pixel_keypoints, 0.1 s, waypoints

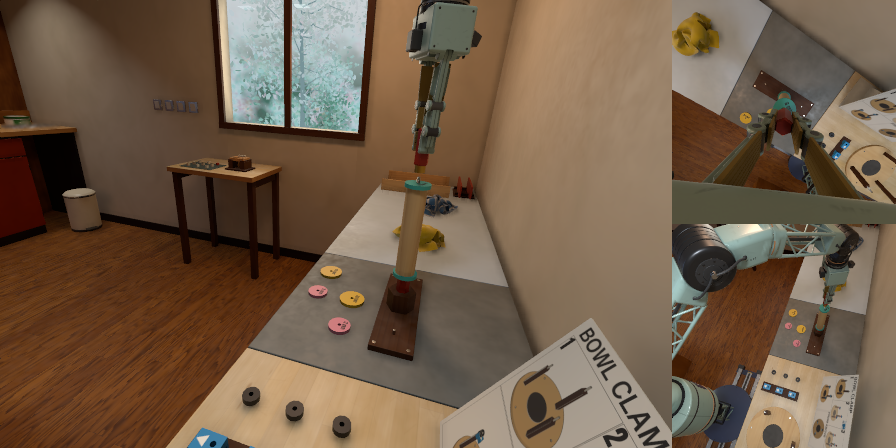R 191 -180 701, -6 93 36, 11 36 -93, 27. Base. Camera 516, 5 -93 -36

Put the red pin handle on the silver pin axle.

R595288501584376496589380507 B500500500
